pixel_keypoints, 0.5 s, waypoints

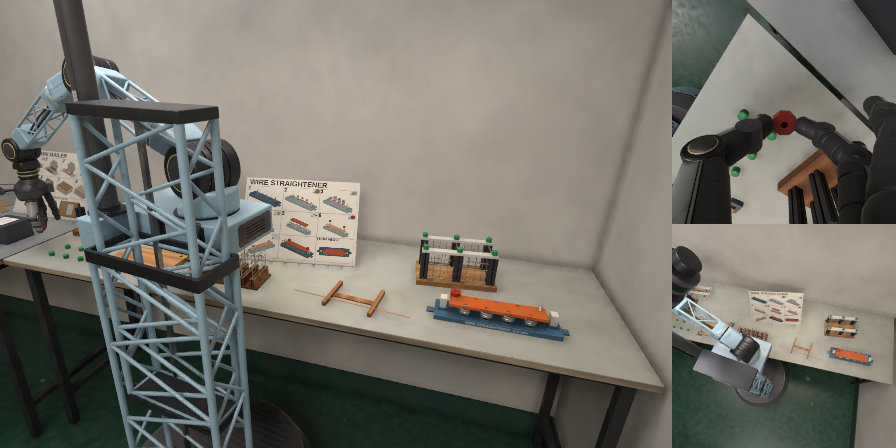R -1075 2 1480, -2 93 36, -36 -35 87, 22, tips 0 -24 175, 30 95 176, 0 22 177, -30 94 177. Base. Camera 653, 2 -93 -36

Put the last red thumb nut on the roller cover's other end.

R213401467219453472222450464t500510497i500500500m500483494r500500500 B500500500
